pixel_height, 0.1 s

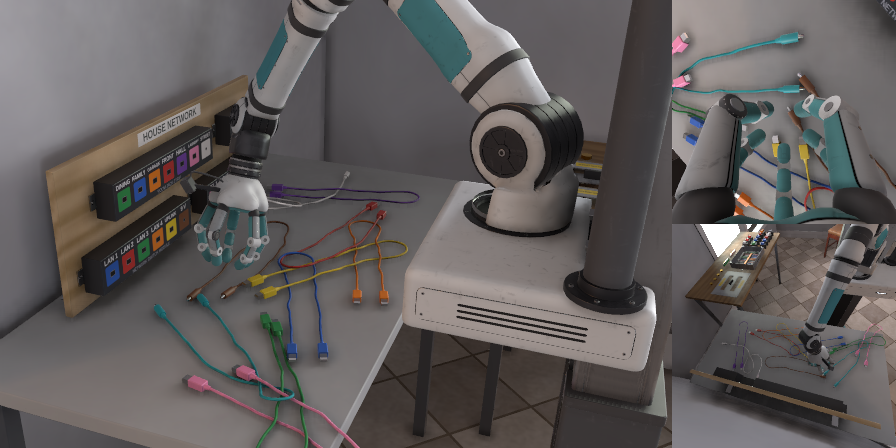R -179 627 1221, -17 93 -34, 43 38 82, 51, tips 0 -33 147, 31 -10 147, 20 27 147, -20 27 147, -31 -10 147. Base. Camera 707, 1 41 91, 100 -3 0

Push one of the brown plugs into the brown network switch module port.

R227257078502500499499t500501500i499500500m499499500r500500500l501500500 B500500500
